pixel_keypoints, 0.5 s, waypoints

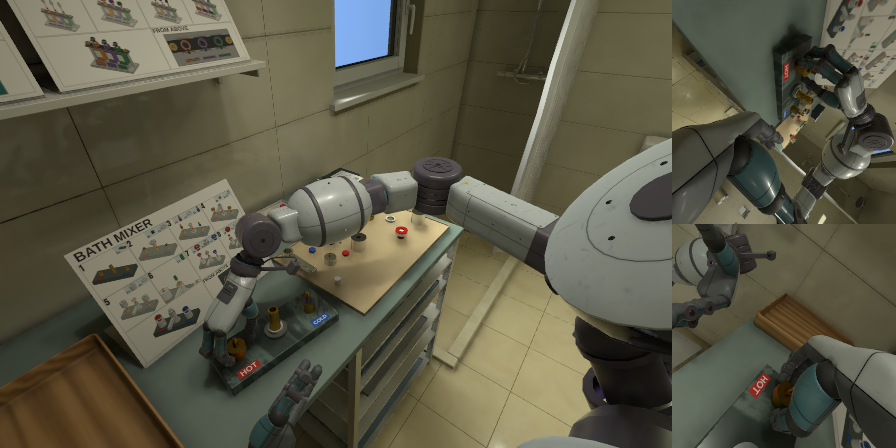R -213 264 749, 1 82 57, -61 45 -65, 44, tips 21 26 153, 33 90 155, 9 90 155. L -51 254 575, 50 -82 27, 3 -30 -96, 119, tips 21 14 152, 30 -130 154, 6 -130 154. Base. Camera 1504, -1 -83 -56

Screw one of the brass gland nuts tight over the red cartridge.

R391621504401661505402693500t500500500i500500500m500500500 L429831501t500500500 B500500500
